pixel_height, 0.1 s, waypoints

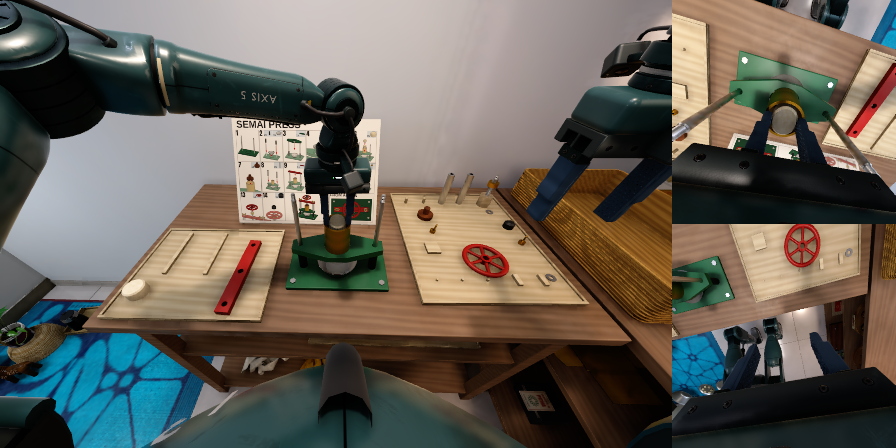R 280 162 207, 1 100 0, 100 -1 -3, 70. L 3 296 350, 0 100 0, -100 0 -1, 34. Base. Head 2 42. Camera 465, 0 67 74, 100 0 0

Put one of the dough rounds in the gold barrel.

R574208304 L336217167500500500516 B501500500 E498501
